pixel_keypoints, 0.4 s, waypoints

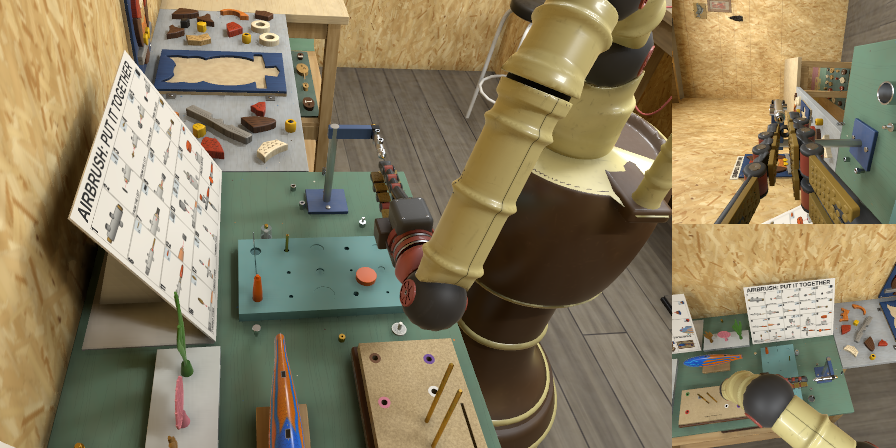R 83 -82 898, -15 -64 76, -1 77 64, 9. Base. Camera 713, 10 -73 -68

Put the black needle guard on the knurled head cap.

R567488518550407511550424509 B500500500
